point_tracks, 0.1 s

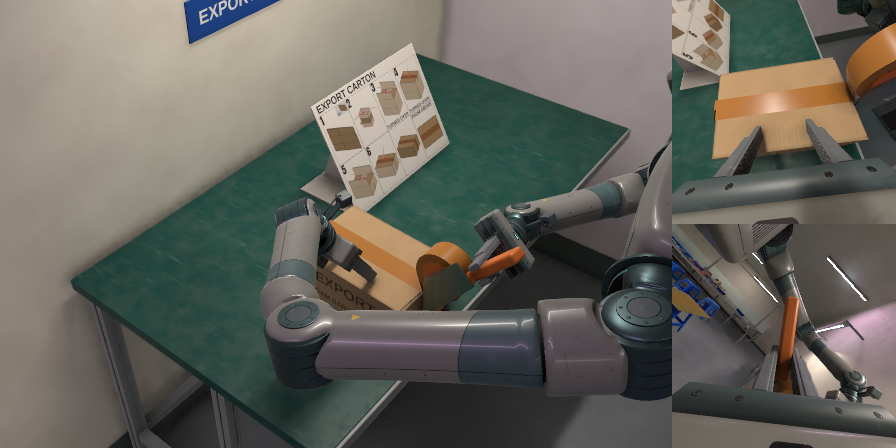R 266 89 1388, -48 36 -80, -58 -81 -1, 22. L 36 84 1552, 38 34 86, 75 43 -51, 80. Base. Camera 1204, 0 -77 -64
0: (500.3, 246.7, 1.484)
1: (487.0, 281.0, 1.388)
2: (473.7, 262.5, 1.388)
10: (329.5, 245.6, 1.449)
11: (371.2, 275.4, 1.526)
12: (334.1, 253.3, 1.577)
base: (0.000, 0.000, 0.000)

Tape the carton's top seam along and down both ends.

0: (495.5, 242.1, 1.487)
1: (477.4, 270.4, 1.391)
2: (470.9, 261.5, 1.391)
10: (329.7, 247.8, 1.454)
11: (371.0, 278.2, 1.531)
12: (334.0, 255.8, 1.582)
